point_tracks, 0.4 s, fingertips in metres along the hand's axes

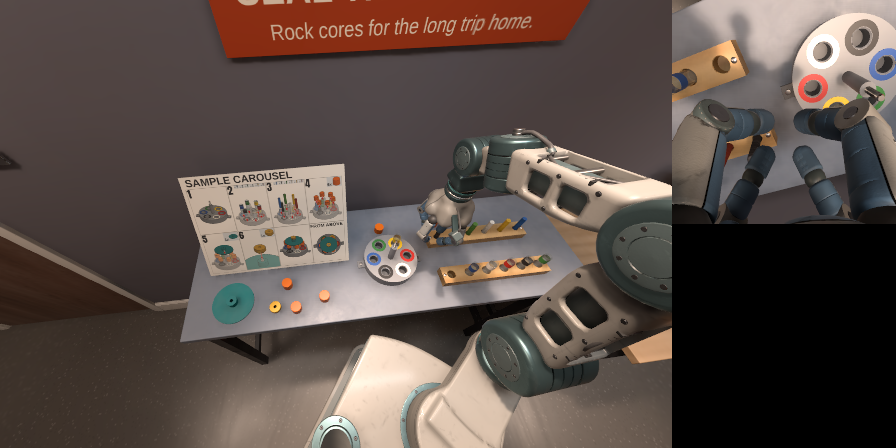R 263 24 674, 0 57 82, -54 -69 48, 31, tips 0 -25 158, 25 0 157, 0 25 157, -25 0 157. Base. Head 31 55. Camera 714, 0 -57 -82
0: (449.9, 203.7, 0.575)
1: (440.0, 238.7, 0.662)
2: (426.1, 225.2, 0.686)
3 thumb: (0.000, -0.025, 0.158)
4 index: (0.025, 0.000, 0.157)
5 middle: (0.000, 0.025, 0.157)
6 ring: (-0.025, 0.000, 0.157)
base: (0.000, 0.000, 0.000)
head: (0.537, 0.963)

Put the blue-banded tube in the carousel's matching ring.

0: (489.2, 221.3, 0.564)
1: (475.5, 253.5, 0.653)
2: (457.6, 241.5, 0.674)
4 index: (0.026, 0.000, 0.157)
5 middle: (0.000, 0.026, 0.157)
6 ring: (-0.026, 0.000, 0.157)
